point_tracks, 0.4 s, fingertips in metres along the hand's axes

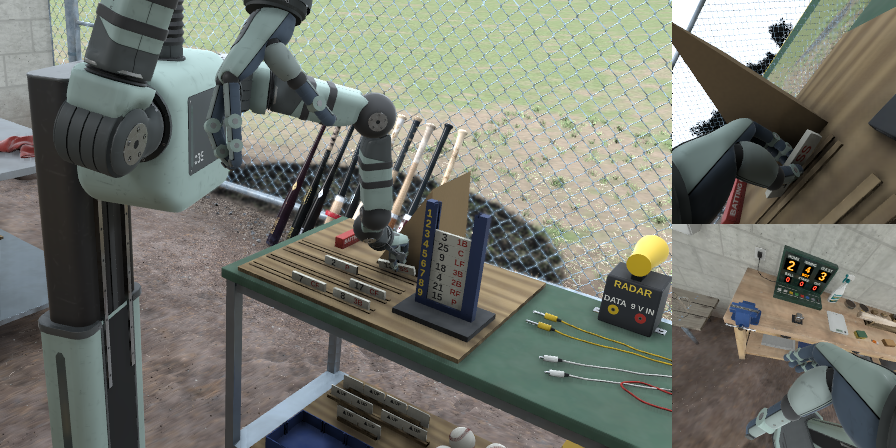R -51 -82 643, 39 91 17, -86 42 -30, 81, tips 13 -10 103, 18 89 104, 3 90 105, -11 90 102. L 156 100 1722, 9 80 60, -59 53 -61, 5, tips 13 -26 105, 17 -44 105, 3 -43 105, -10 -42 102. Base. Camera 766, 7 -93 -37
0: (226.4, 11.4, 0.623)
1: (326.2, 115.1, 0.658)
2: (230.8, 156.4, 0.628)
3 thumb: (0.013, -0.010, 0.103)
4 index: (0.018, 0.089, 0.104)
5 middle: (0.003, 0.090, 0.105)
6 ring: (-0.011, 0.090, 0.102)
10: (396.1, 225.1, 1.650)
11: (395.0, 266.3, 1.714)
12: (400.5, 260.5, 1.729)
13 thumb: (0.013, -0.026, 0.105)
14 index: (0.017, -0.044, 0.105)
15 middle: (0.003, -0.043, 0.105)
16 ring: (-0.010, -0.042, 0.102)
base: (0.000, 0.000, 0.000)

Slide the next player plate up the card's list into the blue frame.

0: (225.7, 11.5, 0.623)
1: (325.7, 115.0, 0.658)
2: (230.2, 156.5, 0.628)
10: (392.6, 200.8, 1.579)
11: (392.9, 243.9, 1.646)
12: (397.4, 239.3, 1.658)
13 thumb: (0.013, -0.038, 0.101)
14 index: (0.017, -0.039, 0.102)
15 middle: (0.003, -0.039, 0.104)
16 ring: (-0.010, -0.040, 0.102)
